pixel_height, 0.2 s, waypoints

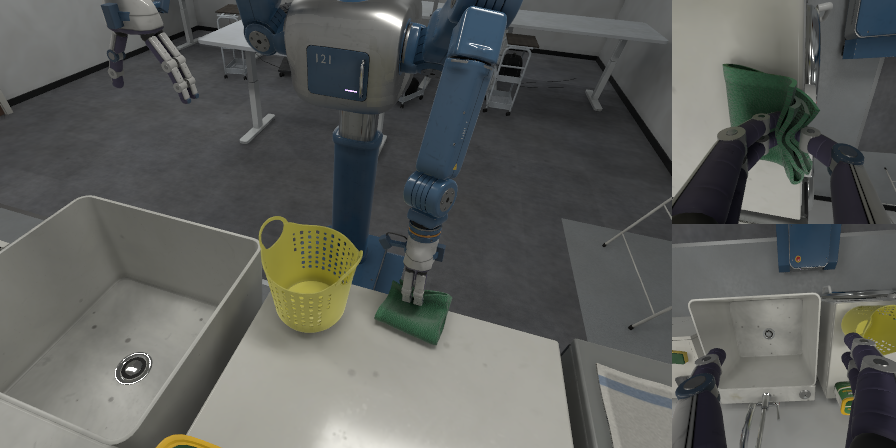R -315 257 651, 0 100 0, 95 0 -31, 126, tips 0 -75 146, 12 74 147, -12 74 147. L 186 610 481, 3 98 -18, 41 16 90, 4, tips 0 15 146, 12 -6 148, -12 -6 147. Camera 650, 2 66 75, 100 -4 0

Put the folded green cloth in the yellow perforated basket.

R151085392500500500500 L414294040500500500496t500480491i500516492m500514493
